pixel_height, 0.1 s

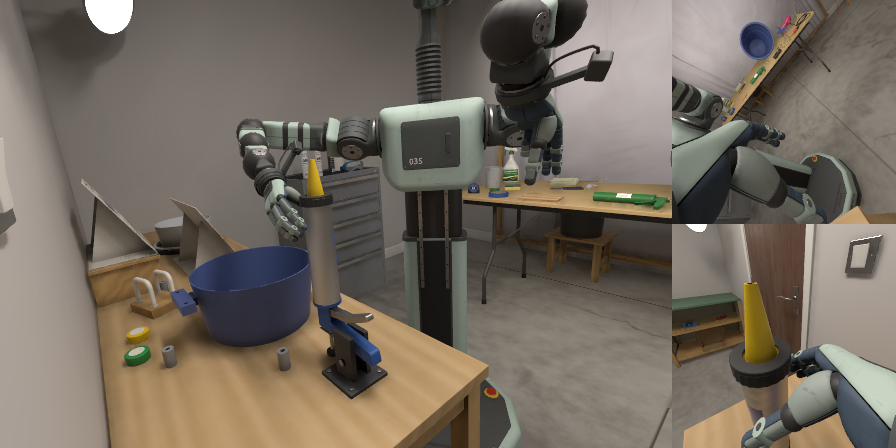R -61 140 606, 74 64 -21, -28 1 -96, 81, tips 13 -10 103, 18 89 104, 3 90 105, -11 90 102. L 291 74 487, 0 100 1, -71 1 -70, 81, tips 13 11 103, 20 -89 104, 5 -89 105, -8 -34 56. Base. Camera 433, -2 24 97, 100 10 0

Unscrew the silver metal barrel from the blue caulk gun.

R317220292500500500500t500500500 L540172360t500500500i500500500m500500500r500500501 B500500500
